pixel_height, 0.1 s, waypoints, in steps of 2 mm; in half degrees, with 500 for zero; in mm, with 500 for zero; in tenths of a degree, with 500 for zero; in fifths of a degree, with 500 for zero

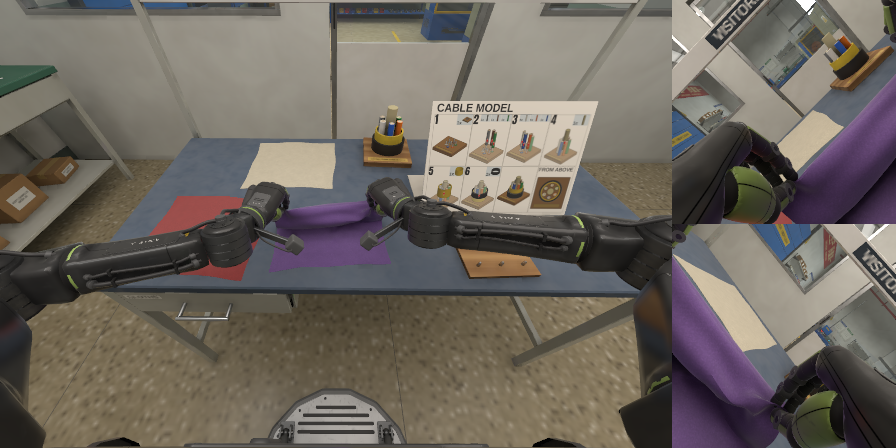R 101 436 451, -1 87 50, -40 -46 79, 0, tips 16 42 123, 21 56 125, 3 56 125, -12 51 122, -28 54 110. L -133 422 426, 1 85 53, -21 52 -83, 0, tips 16 -46 121, 22 -57 126, 4 -54 124, -13 -51 122, -28 -53 109. Base. Head 0 48. Camera 1321, 0 74 67, 100 0 0

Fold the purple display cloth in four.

R374208440502500499500t502517493i499489496m501496498r500500500l500501500 L280210448492500499500t502486494i498512495m501502499r500500500l500499500 B501500500
